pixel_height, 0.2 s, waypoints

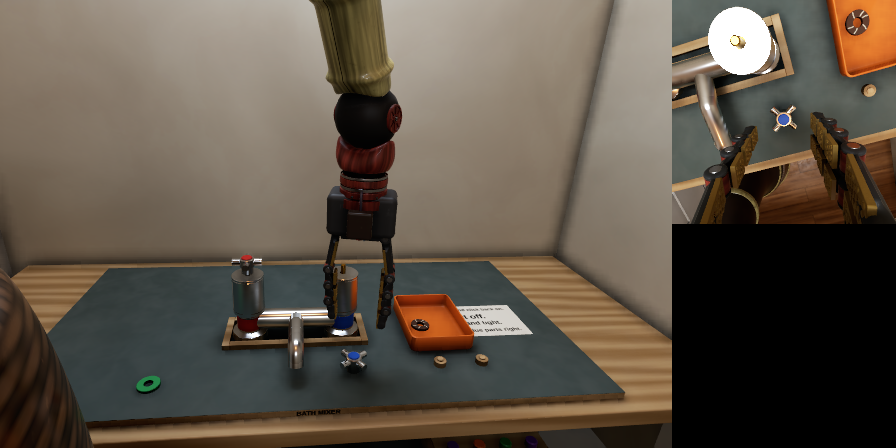R 40 326 534, 0 100 0, 99 0 -14, 60. Base. Camera 448, 1 34 94, 100 -3 0

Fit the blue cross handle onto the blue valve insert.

R356331082500495499500 B500500500
